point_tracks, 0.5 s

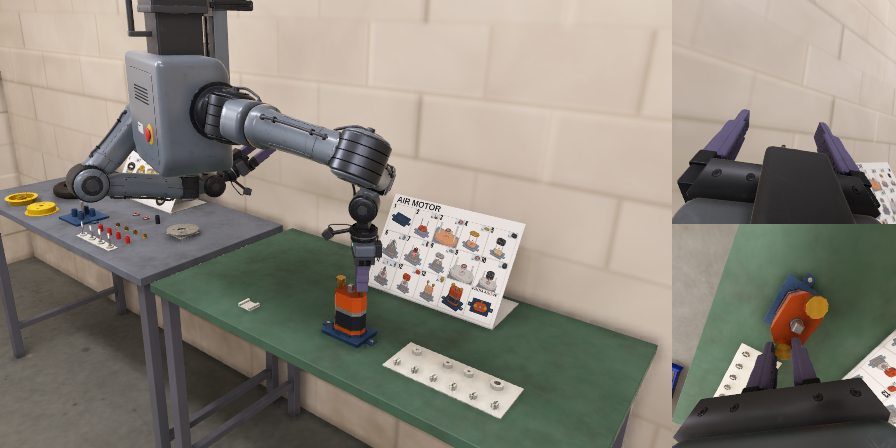R 64 152 1413, -2 94 35, -7 -35 94, 23. L -231 -252 1795, 74 -62 25, 52 31 -80, 94. Base. Camera 1640, 2 -94 -35
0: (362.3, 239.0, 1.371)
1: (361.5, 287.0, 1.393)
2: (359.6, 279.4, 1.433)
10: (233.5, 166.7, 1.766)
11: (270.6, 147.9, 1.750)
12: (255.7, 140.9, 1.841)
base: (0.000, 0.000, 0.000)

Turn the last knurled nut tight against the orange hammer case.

0: (362.4, 238.6, 1.371)
1: (361.7, 288.0, 1.385)
2: (359.4, 277.7, 1.440)
